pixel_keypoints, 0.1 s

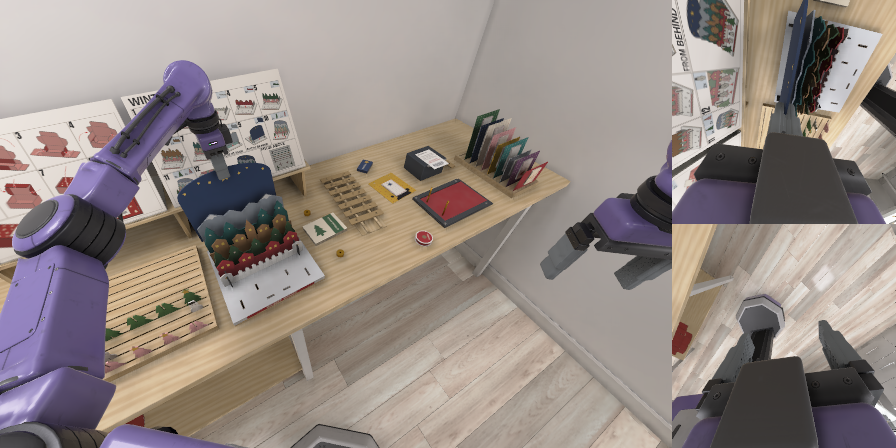R 372 71 397, 0 67 74, 99 12 -11, 94. L -289 -130 686, 0 68 74, 52 63 -58, 3. Base. Camera 701, 0 -67 -74

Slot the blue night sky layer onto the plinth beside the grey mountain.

R822486498 L377365519393432521391427514 B500500500
